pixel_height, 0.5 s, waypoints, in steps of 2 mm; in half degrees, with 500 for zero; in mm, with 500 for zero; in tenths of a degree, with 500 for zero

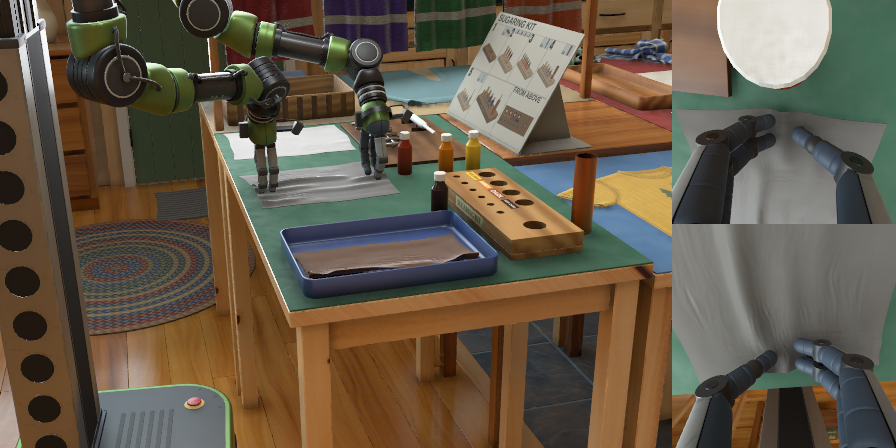R -164 573 1722, 0 100 -2, 26 -2 -96, 18, tips 0 -16 143, 12 19 146, -12 20 146. L 68 573 1787, 0 100 1, 26 1 -96, 17, tips 0 17 144, 12 -18 145, -12 -16 145. Base. Camera 1389, -1 36 93, 100 3 0

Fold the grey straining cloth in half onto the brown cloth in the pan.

R264184406500500500490t500503500i500494500m500493500 L374172405501500501504t500502502i500498503m500498502 B500500500
